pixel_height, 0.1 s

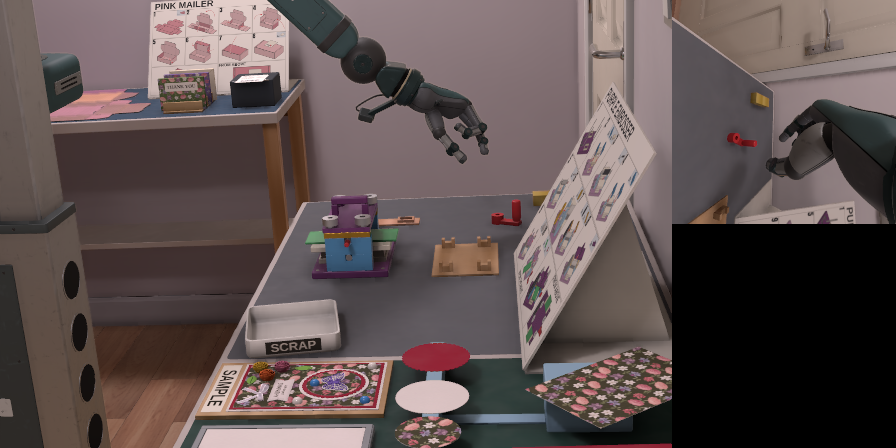R 193 461 1827, 40 79 -46, 83 -9 56, 19, tips 15 23 124, 15 71 126, 7 43 74. Base. Camera 591, -2 30 95, 100 8 0

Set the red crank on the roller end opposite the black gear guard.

R484151127487491494501t500500500i500500500m500500500 B500500500
